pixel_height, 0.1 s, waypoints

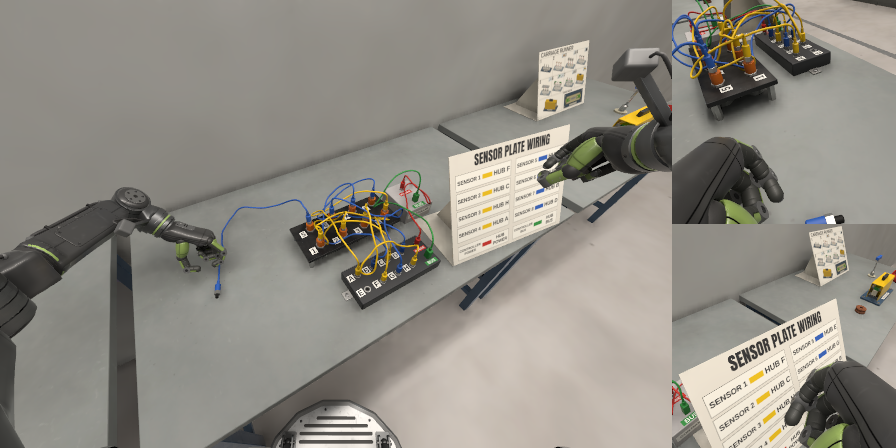R 357 277 364, -36 89 29, 64 1 77, 13, tips 18 27 106, 18 67 108, 6 43 75, -10 40 66, -21 39 59. L -323 561 346, 17 88 -45, -93 -1 -36, 14, tips 17 -26 107, 18 -67 108, 6 -43 74, -10 -40 66, -22 -39 60. Base. Head 0 48. Camera 617, 0 75 67, 100 0 0

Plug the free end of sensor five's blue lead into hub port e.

R540174340501500500499t500500500i500500500m501500500r500500500l499500499 L208270052501499500499t501500500i500500500m500500500r500500500l500500500 B500500500 E496497
